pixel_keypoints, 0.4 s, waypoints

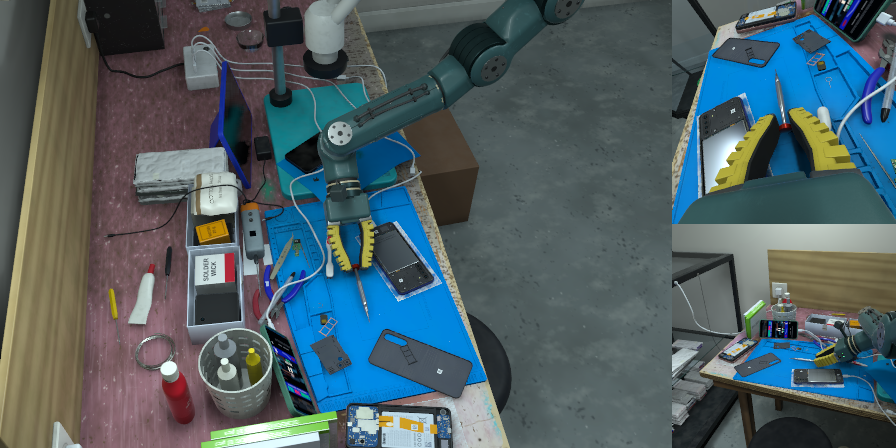R 37 82 1285, 15 98 -10, -98 14 -12, 12. Camera 1034, 0 -66 -75

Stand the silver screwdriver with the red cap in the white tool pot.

R504446438512549446499550439
